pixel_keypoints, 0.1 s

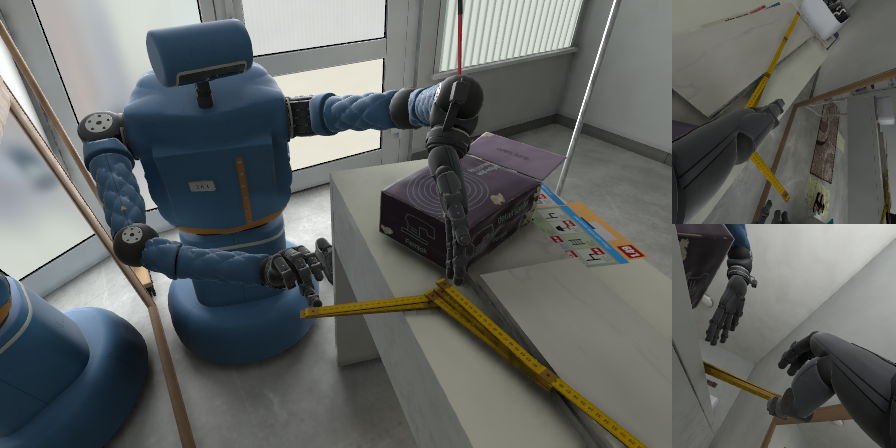R -37 112 738, 45 50 -73, -7 -80 -59, 45, tips 17 16 123, 26 78 124, 6 77 124, -13 40 67. L 99 6 610, -79 60 -12, -61 -79 6, 27, tips 58 -103 74, 33 -140 100, 6 -153 101, -22 -145 97. Camera 1264, -2 -82 -57

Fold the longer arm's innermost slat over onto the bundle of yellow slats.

R453544500477624495475578495t500500500i500500500m500500500r500500500 L632430500559487500577522500t500500500i500501500m500499499r501501500
